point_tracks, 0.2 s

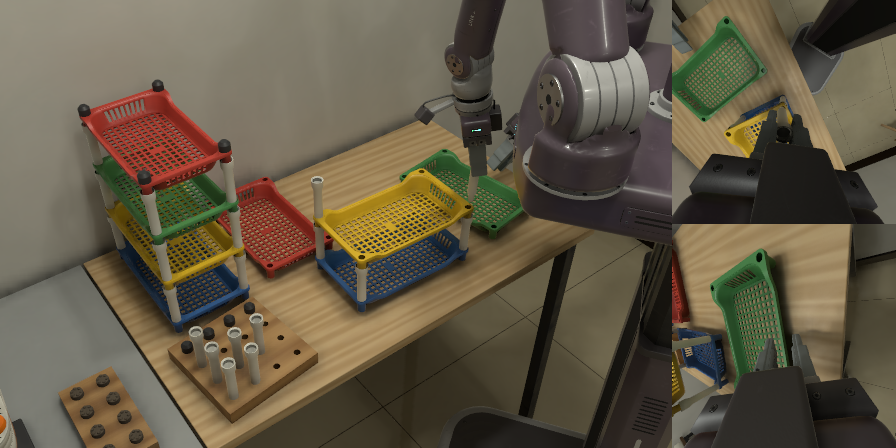R 368 -138 1688, -57 67 47, 63 -2 78, 25. L 262 -110 1362, 19 75 63, -5 65 -76, 22. Base. Camera 1037, -2 -77 -64
0: (533.1, 123.8, 1.632)
1: (491.8, 162.0, 1.671)
2: (500.7, 162.9, 1.706)
10: (472.6, 107.9, 1.286)
11: (478.3, 170.2, 1.346)
12: (476.1, 156.8, 1.378)
base: (0.000, 0.000, 0.000)

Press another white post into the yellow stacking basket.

0: (533.1, 123.8, 1.632)
1: (491.9, 161.9, 1.671)
2: (500.8, 162.9, 1.706)
10: (469.8, 111.5, 1.288)
11: (475.1, 170.0, 1.356)
12: (474.0, 163.6, 1.371)
